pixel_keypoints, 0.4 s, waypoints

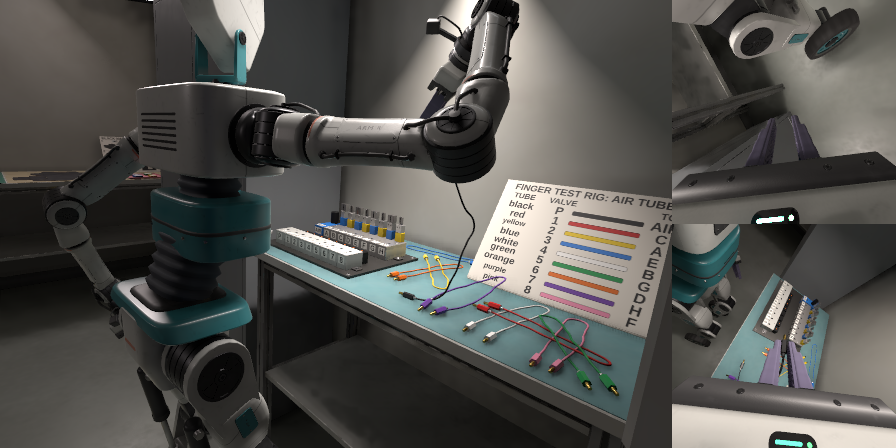R 180 -200 861, -34 59 73, 55 -51 66, 12. L -555 403 1268, 44 81 39, -83 53 -18, 30. Base. Camera 1207, 5 -98 -21

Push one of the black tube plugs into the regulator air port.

R611214452584292481588285468 L304646500 B500500500
